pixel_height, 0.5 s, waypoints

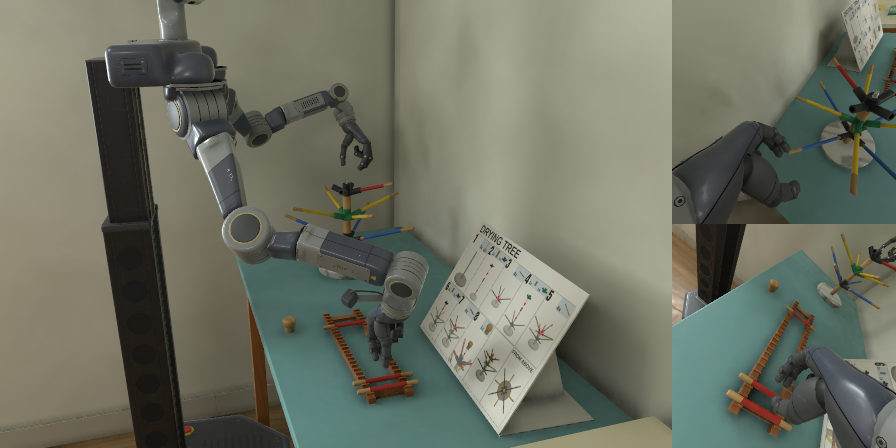R 78 648 1067, 3 99 -10, -25 10 96, 19, tips 15 30 124, 24 63 125, 7 64 125, -10 40 66, -22 39 60. L 42 438 1912, -27 93 -24, -93 -19 33, 43, tips 15 -18 125, 24 -76 125, 6 -76 125, -10 -40 66, -21 -39 60. Base. Camera 718, -1 32 95, 100 3 0

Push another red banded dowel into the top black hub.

R382375026500499500500t500500500i500499500r500501500l500500500 L351163280500500500499t500500500i500500500m500500500r500500500l500500499 B500500500
